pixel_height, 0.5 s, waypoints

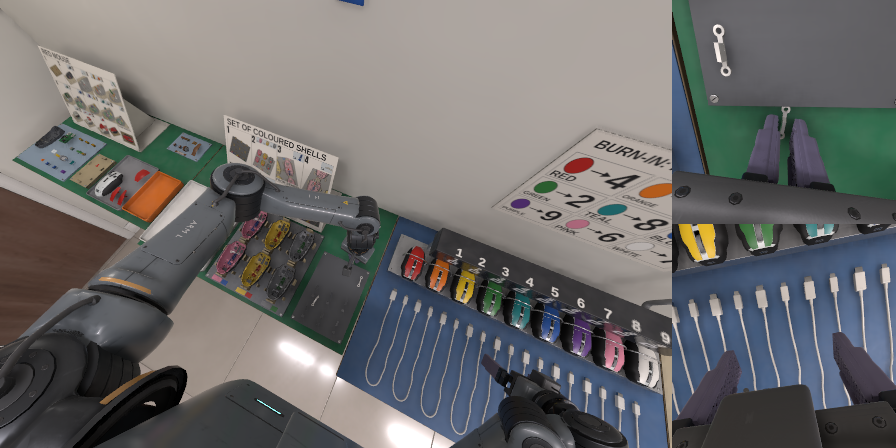R 423 647 -107, 14 94 31, 91 0 -42, 94. L 68 774 217, 0 100 0, -82 0 58, 14. Base. Head 25 66. Camera 794, 0 91 41, 100 0 0

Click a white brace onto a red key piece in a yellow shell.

R508371147 L354256019500500500500 B500500500 E499500
